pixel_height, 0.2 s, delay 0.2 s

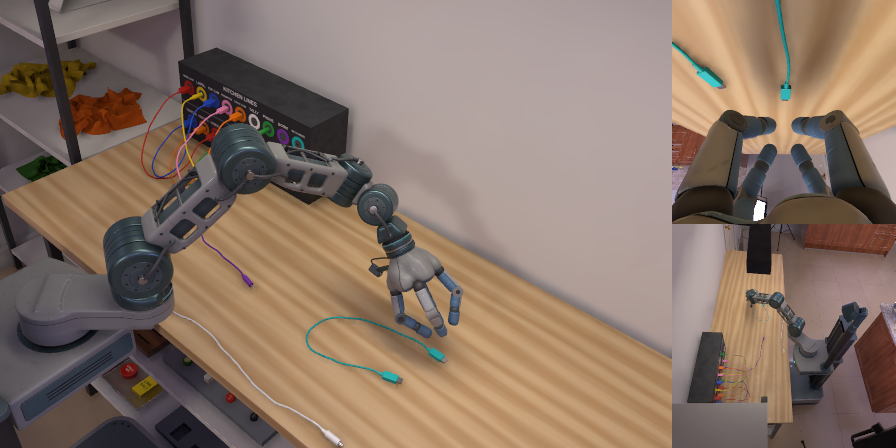R 249 935 895, 50 74 -45, 86 -47 19, 35, tips 0 -27 157, 27 0 157, 0 27 158, -27 0 158. Base. Camera 1026, 3 62 79, 100 -5 0

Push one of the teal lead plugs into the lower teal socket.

R438324087500500499500t500501500i500500500m500500500r500500500 B500500500
